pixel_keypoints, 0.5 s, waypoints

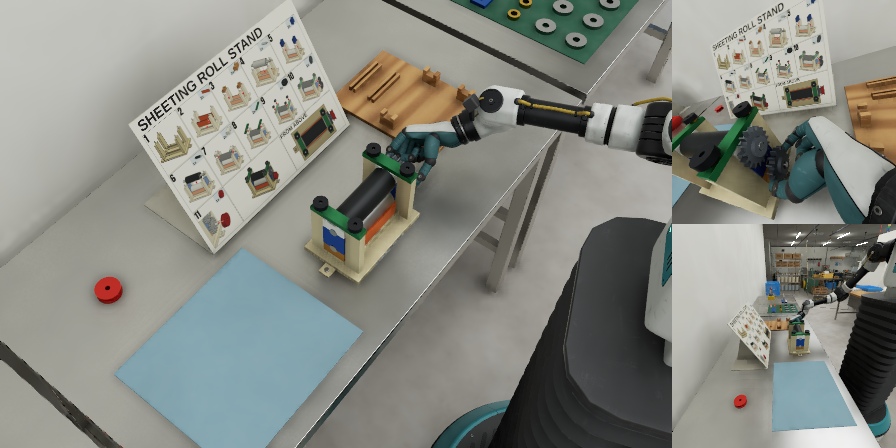R 123 -97 1500, -51 86 4, -77 -48 42, 31, tips 12 13 124, 15 74 125, 6 45 62, -10 43 56, -22 41 51. Base. Camera 1233, 0 -57 -82

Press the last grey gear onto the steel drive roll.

R591346499567432501552420497t503521497i502481496r500500500l500500501 B500500500
